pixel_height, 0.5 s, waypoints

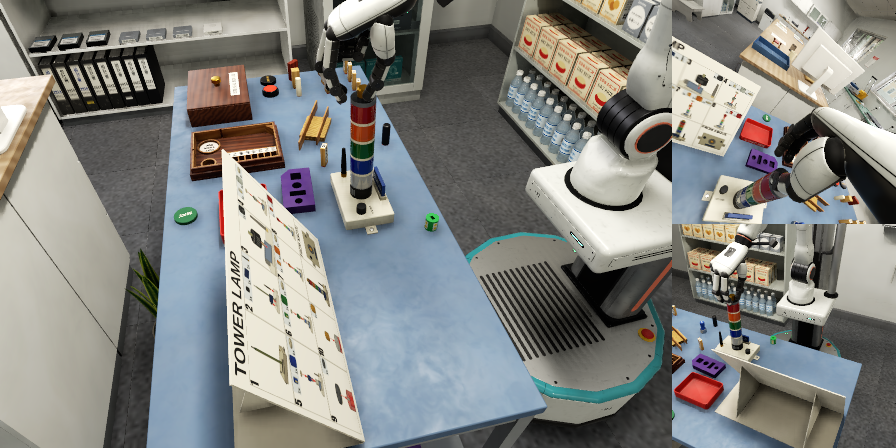R 27 413 748, -4 100 2, -100 -4 7, 27, tips 21 42 177, 34 90 178, 9 91 178, -14 57 94, -30 56 84. Base. Camera 710, -1 71 70, 100 2 0

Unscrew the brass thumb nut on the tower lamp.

R364083299499531501502t499500500i500501500m500500499r500500500l500500501 B500500500
